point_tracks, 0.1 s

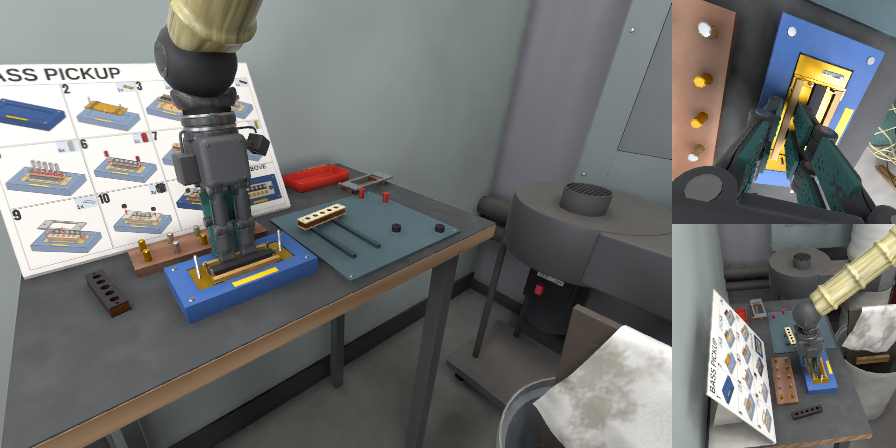R -143 26 476, 7 93 36, 60 25 -76, 16. Camera 274, 1 -90 -44
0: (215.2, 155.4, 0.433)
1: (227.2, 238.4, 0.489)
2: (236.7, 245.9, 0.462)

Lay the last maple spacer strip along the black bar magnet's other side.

0: (215.8, 156.6, 0.433)
1: (227.3, 238.8, 0.492)
2: (238.3, 247.4, 0.460)
